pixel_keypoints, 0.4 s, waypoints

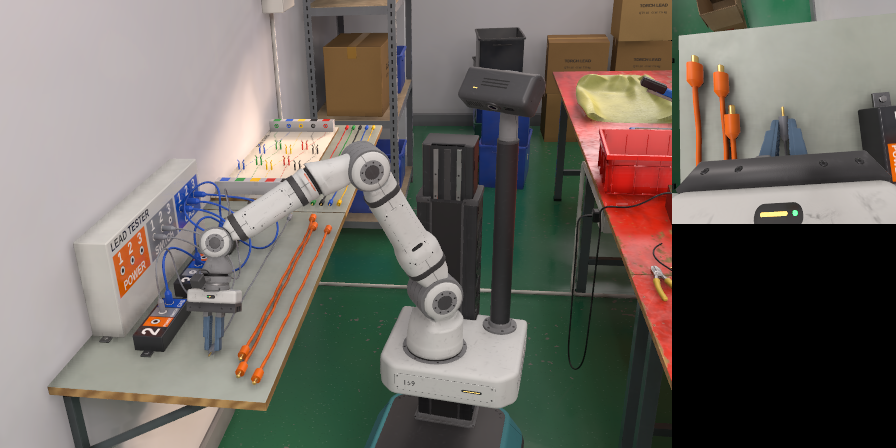R -269 264 1613, -3 100 -2, -98 -3 18, 12. Base. Camera 897, -5 -91 -41

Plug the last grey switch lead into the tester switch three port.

R388493495383575497375573499 B500500500
